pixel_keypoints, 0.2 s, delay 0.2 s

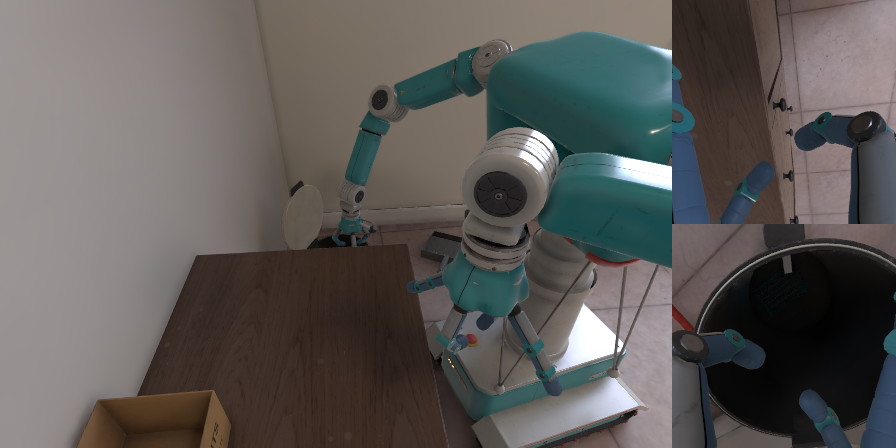R 52 71 1402, 2 79 61, -99 11 -10, 39, tips 0 -27 111, 93 0 111, 0 26 111, -92 0 112. L 160 131 476, 4 81 58, 78 -39 49, 26, tips 0 19 112, 94 0 111, 0 -20 111, -96 0 109. Camera 1278, -8 -79 -61

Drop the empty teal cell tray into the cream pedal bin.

R514486497524526498504528497t500500500i502500498m500501500r497500498 L652549500646649502620682497t500500500i503500497m500500500r500500500
